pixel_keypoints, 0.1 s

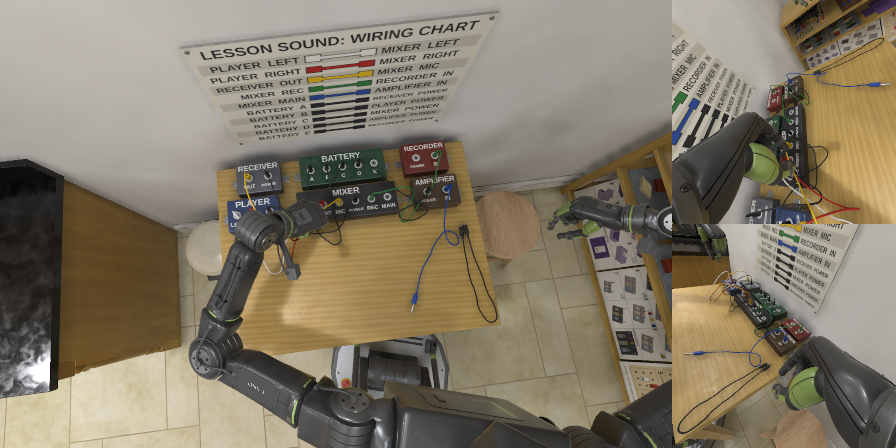R 543 16 905, -31 47 83, -67 -73 16, 6, tips 15 32 124, 16 62 126, 7 44 75, -9 40 66, -22 39 59. L -56 14 908, 0 21 98, -85 52 -11, 6, tips 15 -31 125, 16 -62 125, 6 -44 75, -10 -40 66, -21 -39 59. Base. Camera 1965, 0 -21 -98

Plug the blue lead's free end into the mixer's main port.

R763471500724516499714501501t500499501i500500500m500500500l500500500 L481499506479517505487507506t500500500i500500500m500500500r500500500l500500500 B500500500
